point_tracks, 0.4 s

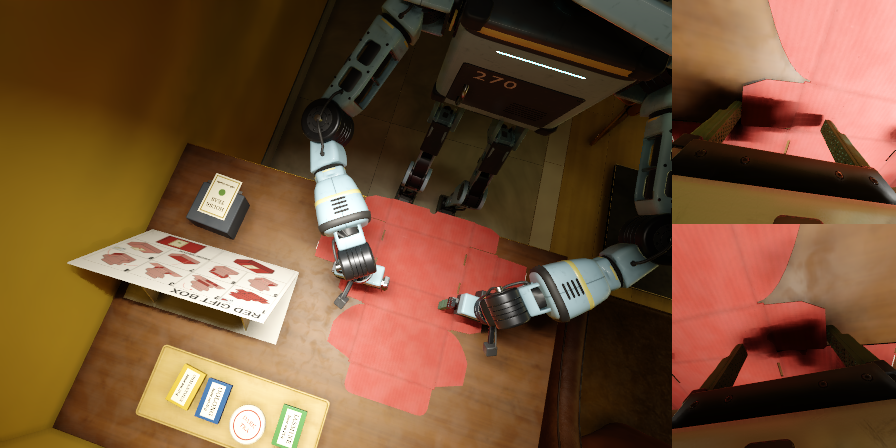R 68 146 1054, 11 32 94, -95 -23 19, 110. L 326 227 1031, -13 26 96, -94 -33 -4, 110. Base. Camera 1074, 0 -29 -96
0: (358.4, 269.2, 0.941)
1: (385.4, 285.7, 1.041)
2: (337.2, 272.6, 1.067)
10: (485.7, 309.5, 0.916)
11: (439.1, 303.9, 1.029)
12: (486.7, 320.2, 1.034)
base: (0.000, 0.000, 0.000)

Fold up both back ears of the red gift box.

0: (351.2, 264.4, 0.912)
1: (390.7, 283.5, 0.988)
2: (342.6, 272.6, 1.043)
10: (499.6, 310.9, 0.884)
11: (442.5, 300.7, 0.977)
12: (484.8, 317.6, 1.013)
